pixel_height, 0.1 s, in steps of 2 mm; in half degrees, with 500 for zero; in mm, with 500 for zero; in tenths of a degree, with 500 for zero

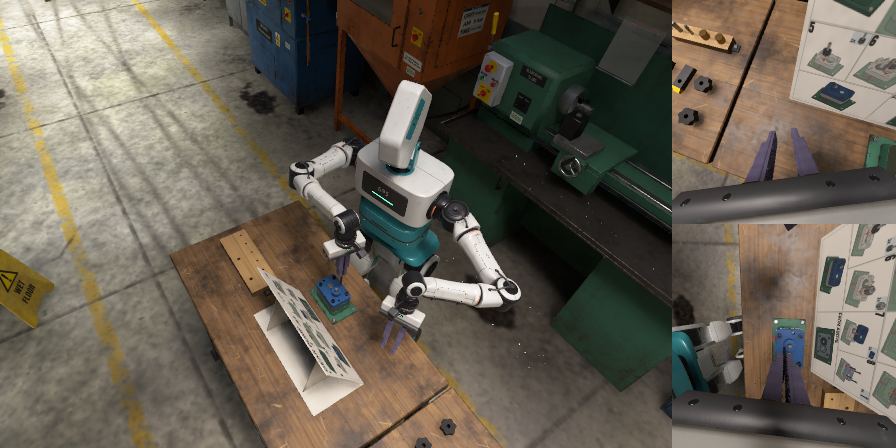R 70 1230 879, -1 100 1, -90 0 -44, 5. L 224 1310 648, -18 94 -30, -85 0 52, 26. Base. Camera 2310, 3 75 66, 100 -4 0

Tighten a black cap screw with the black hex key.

R346275533499487500495 L388345501 B500500500
